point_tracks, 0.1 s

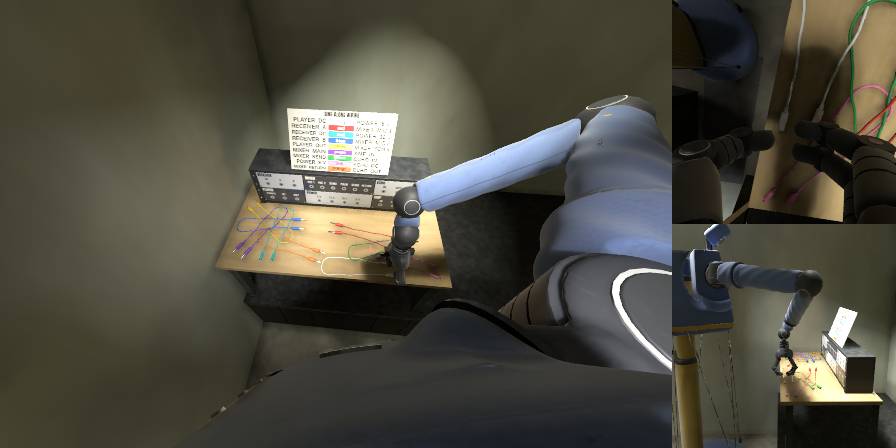R 228 180 879, 8 59 81, -9 -80 59, 21, tips 0 -22 159, 15 21 160, -15 21 160. Head -19 53. Camera 863, 1 -60 -80
0: (397.6, 254.5, 0.782)
1: (394.3, 273.9, 0.866)
2: (391.8, 264.3, 0.891)
3: (0.000, -0.022, 0.159)
4: (0.015, 0.021, 0.160)
5: (-0.015, 0.021, 0.160)
head: (-0.330, 0.925)

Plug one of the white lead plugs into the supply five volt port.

0: (391.9, 260.0, 0.811)
1: (389.5, 277.6, 0.898)
2: (386.9, 268.2, 0.921)
head: (-0.328, 0.923)
